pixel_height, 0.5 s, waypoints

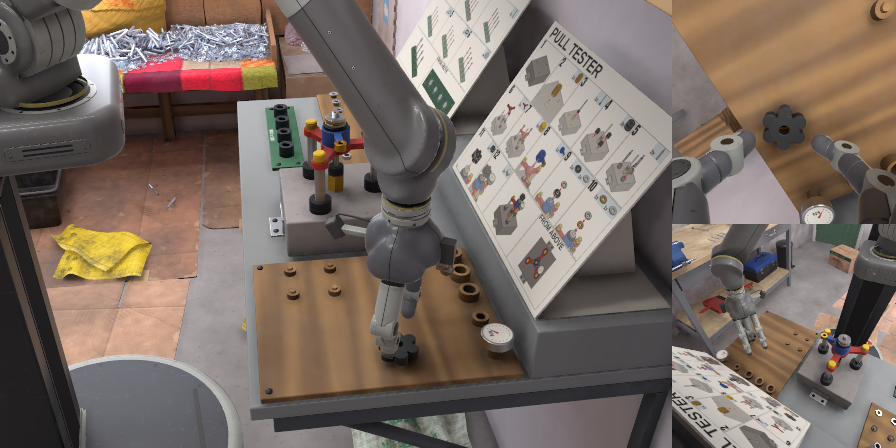R 83 653 751, 0 100 2, 38 -2 92, 57, tips 0 -41 176, 30 125 157, 0 39 179, -30 124 157. Camera 716, 0 55 84, 100 0 0

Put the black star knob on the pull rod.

R399328050500500500501t500500500i500500500m500500500r500500500
